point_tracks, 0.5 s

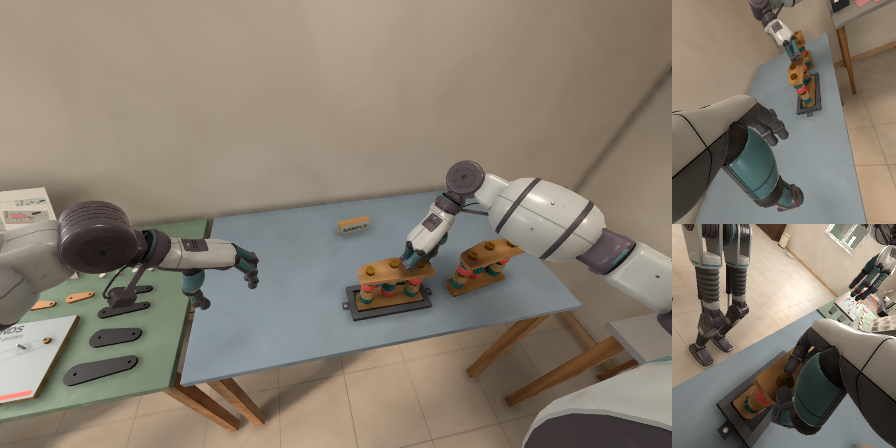R 226 111 730, 0 71 70, -84 38 -39, 11, tips 24 35 133, 26 80 135, 9 54 93. L -233 141 570, 0 72 70, -81 41 -42, 79, tips 22 -8 153, 34 -107 155, 9 -108 155. Camera 1527, 0 -72 -70
0: (428.2, 233.3, 0.645)
1: (421.3, 260.7, 0.736)
2: (413.2, 265.7, 0.723)
3: (0.024, 0.035, 0.133)
4: (0.026, 0.080, 0.135)
5: (0.009, 0.054, 0.093)
10: (207.8, 253.0, 0.486)
11: (203.2, 301.0, 0.549)
12: (248.4, 277.4, 0.591)
13: (0.022, -0.008, 0.153)
14: (0.034, -0.107, 0.155)
15: (0.009, -0.108, 0.155)

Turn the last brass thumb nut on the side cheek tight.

0: (429.7, 233.1, 0.645)
1: (422.6, 264.1, 0.727)
2: (415.2, 262.3, 0.731)
3: (0.025, 0.050, 0.128)
4: (0.028, 0.067, 0.129)
5: (0.009, 0.053, 0.085)
10: (207.9, 253.5, 0.485)
11: (203.2, 301.4, 0.548)
12: (248.5, 277.8, 0.589)
14: (0.034, -0.108, 0.155)
